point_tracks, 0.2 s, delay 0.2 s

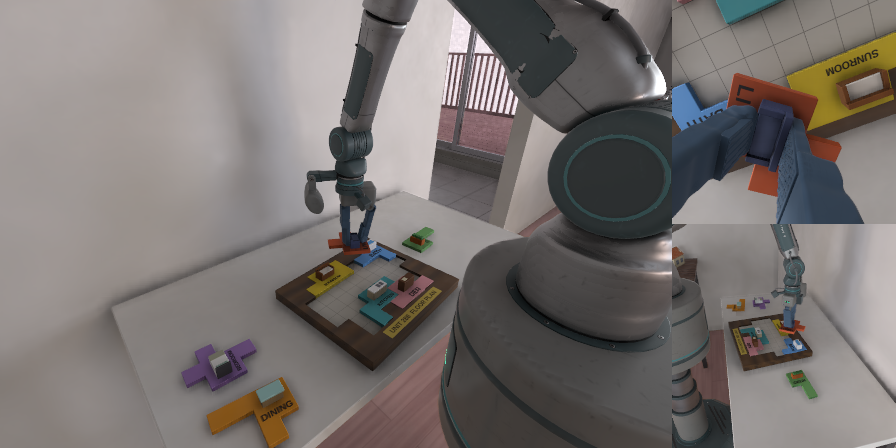R 34 38 869, 0 88 47, -99 6 -11, 22. Base. Camera 1331, 0 -88 -48
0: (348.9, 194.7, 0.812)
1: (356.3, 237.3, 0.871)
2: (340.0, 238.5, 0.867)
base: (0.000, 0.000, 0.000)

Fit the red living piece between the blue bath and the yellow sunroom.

0: (359.9, 201.0, 0.780)
1: (362.2, 246.7, 0.832)
2: (355.1, 244.4, 0.841)
